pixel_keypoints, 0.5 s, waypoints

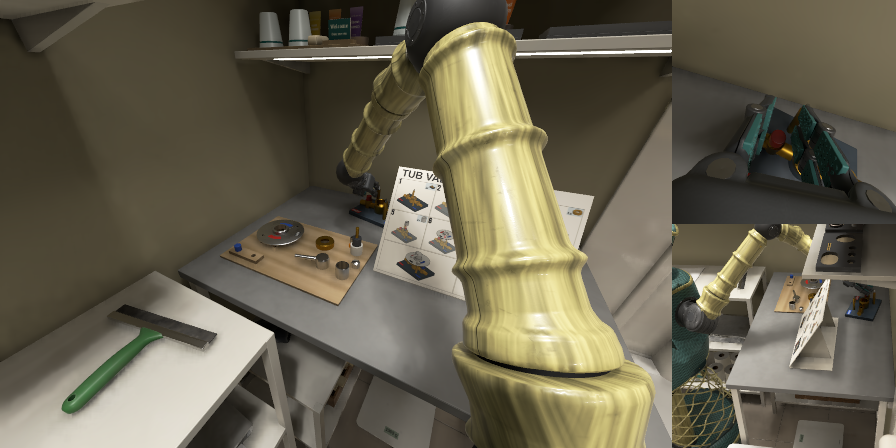R 133 -136 999, 39 11 92, 88 24 -40, 33. Base. Head -30 31. Camera 495, 0 -86 -52

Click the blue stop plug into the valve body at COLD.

R514422449518434455530437454 B500500500
